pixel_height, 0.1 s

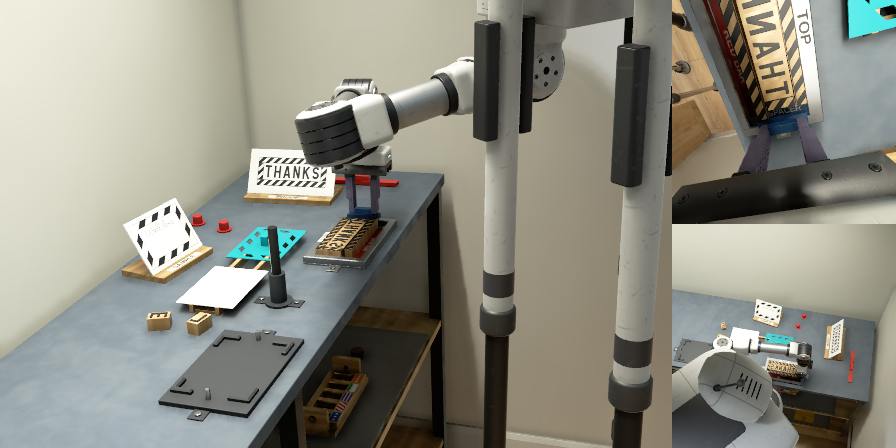R 16 636 1693, 0 100 0, -94 0 33, 35. Base. Camera 681, -2 37 93, 100 6 0

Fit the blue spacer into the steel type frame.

R362206044500500500488 B500500500
